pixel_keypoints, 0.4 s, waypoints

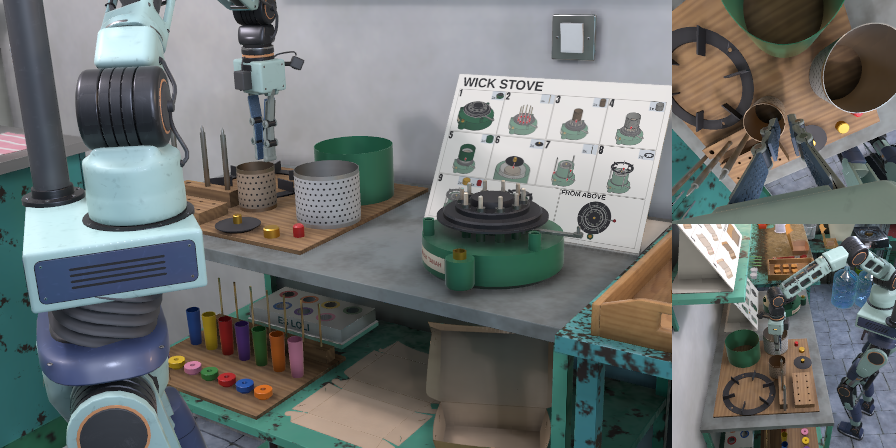R -143 -150 1787, 5 95 31, 65 21 -73, 17. Base. Camera 1408, -5 -95 -31

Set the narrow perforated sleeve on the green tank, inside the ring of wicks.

R426334508 B500500500
